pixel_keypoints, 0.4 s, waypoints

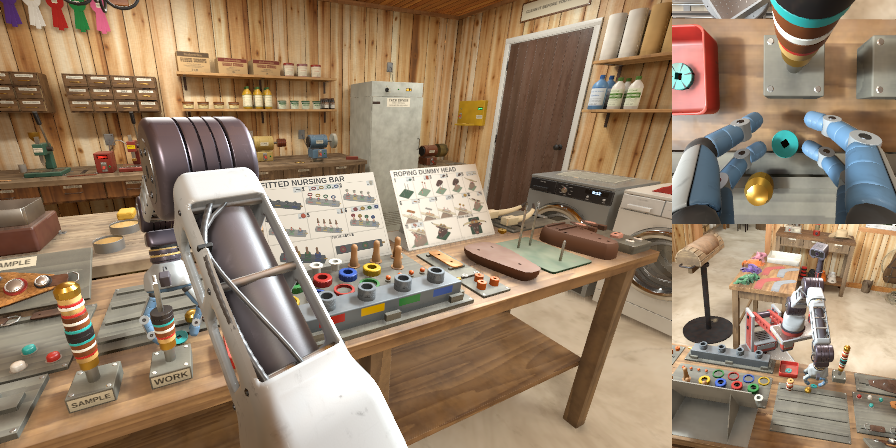R -332 225 678, 14 99 3, -90 14 -41, 44, tips 19 -30 146, 18 30 146, -18 28 147, -18 -29 146. Base. Camera 468, 0 -95 -33

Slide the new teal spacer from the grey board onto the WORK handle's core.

R334582505356660502329671508t500503500i500496500m500495500r500503500 B500500500
